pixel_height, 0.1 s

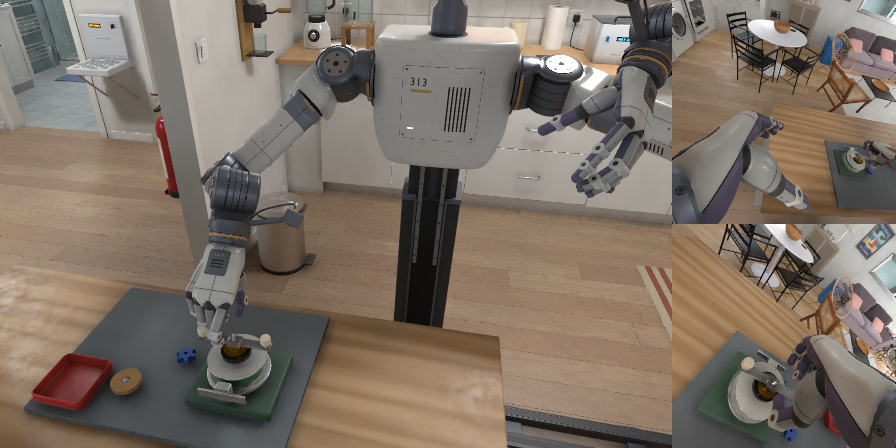R -174 561 567, -1 100 -3, -22 -3 -97, 29, tips 16 16 107, 16 78 107, 6 44 74, -10 40 66, -21 39 59. L 305 277 610, -74 67 6, -8 -18 98, 96, tips 15 12 123, 21 -106 124, 4 -106 125, -13 -107 122, -28 -104 102. Base. Camera 702, -1 54 84, 100 1 0

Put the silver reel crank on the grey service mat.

R231333131500500500495t501505499i501495500m500500500r500500500l500500499 L563151425 B500500500
